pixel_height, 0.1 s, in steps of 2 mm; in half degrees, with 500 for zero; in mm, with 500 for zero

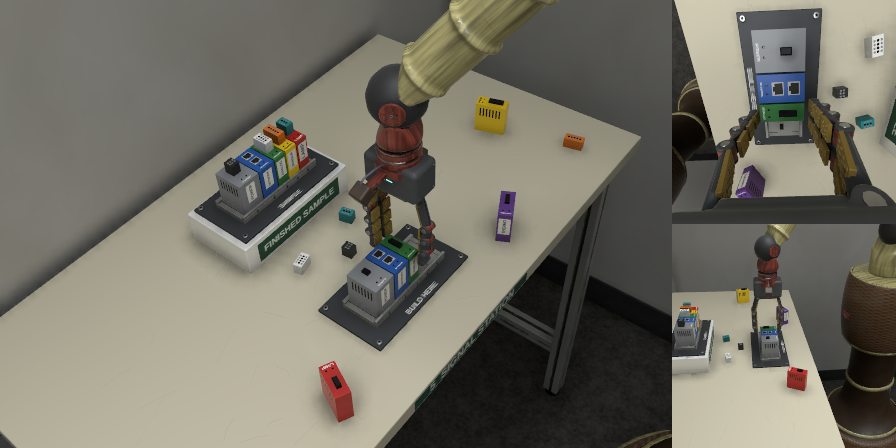R 30 884 804, 0 100 0, -76 0 65, 69. Camera 1842, -6 72 69, 100 8 0

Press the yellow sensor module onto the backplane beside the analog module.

R402241479
